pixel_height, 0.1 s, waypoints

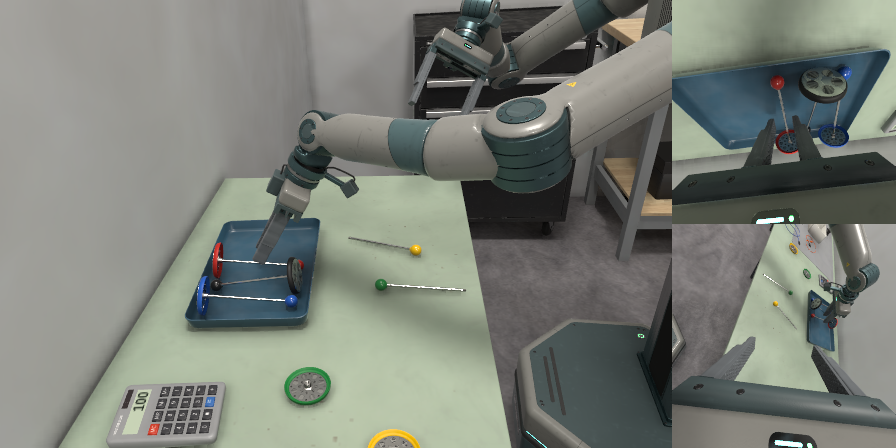R 188 408 1108, -44 67 -60, -85 -52 5, 105. L -178 556 836, -52 85 -2, -1 -3 -100, 32. Camera 609, -4 52 85, 100 7 0

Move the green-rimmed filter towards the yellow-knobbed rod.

R437100210501500499500 L270236113501500500561
